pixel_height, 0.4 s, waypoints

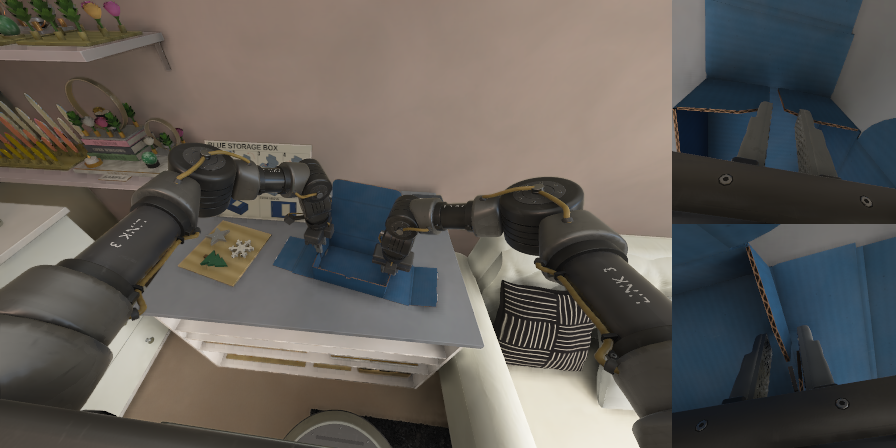R 173 659 440, 7 98 20, 95 0 -32, 25. L -49 615 507, 3 99 10, 32 -11 94, 23. Base. Head 6 45. Camera 694, 0 71 70, 100 0 0

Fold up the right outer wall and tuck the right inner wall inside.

R392262086512499496500 L320246072499500500501 B500500500
